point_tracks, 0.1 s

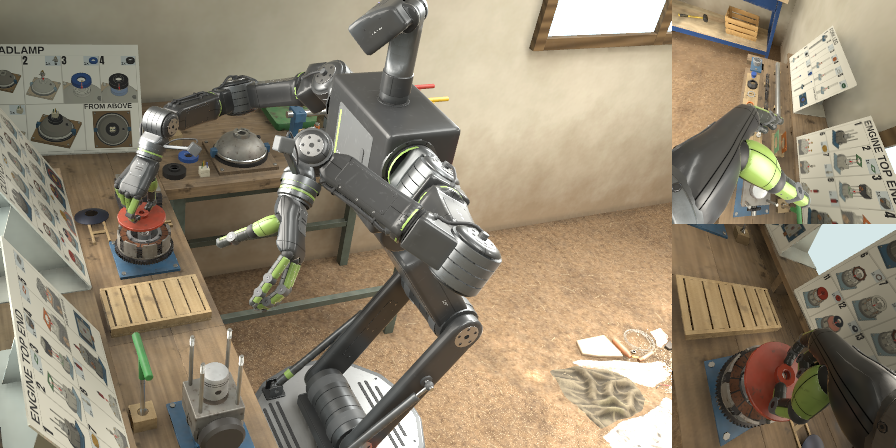R -450 -17 1794, -13 80 58, -37 50 -78, 15, tips 18 26 107, 18 66 108, 6 45 63, -10 42 56, -22 42 51. L -147 72 1191, -81 58 5, -50 -75 43, 96, tips 15 12 123, 21 -106 124, 4 -106 125, -13 -107 122, -28 -104 102. Base. Camera 1186, 14 -81 -57
0: (139.6, 172.1, 1.725)
1: (144.6, 212.2, 1.808)
2: (136.0, 219.6, 1.780)
3: (0.018, 0.026, 0.107)
4: (0.018, 0.066, 0.108)
5: (0.006, 0.045, 0.063)
6: (-0.010, 0.042, 0.056)
7: (-0.022, 0.042, 0.051)
10: (303.1, 224.7, 1.185)
11: (222.8, 241.3, 1.216)
12: (256.9, 299.8, 1.166)
13: (0.015, 0.012, 0.123)
14: (0.021, -0.106, 0.124)
15: (0.004, -0.106, 0.125)
16: (-0.013, -0.107, 0.122)
17: (-0.028, -0.104, 0.102)
base: (0.000, 0.000, 0.000)

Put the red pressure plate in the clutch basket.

0: (143.4, 173.5, 1.727)
1: (144.5, 215.3, 1.803)
2: (139.6, 219.4, 1.787)
3: (0.018, 0.034, 0.103)
4: (0.020, 0.057, 0.104)
7: (-0.022, 0.042, 0.050)
10: (303.1, 224.8, 1.185)
11: (222.9, 241.4, 1.216)
12: (256.9, 299.9, 1.166)
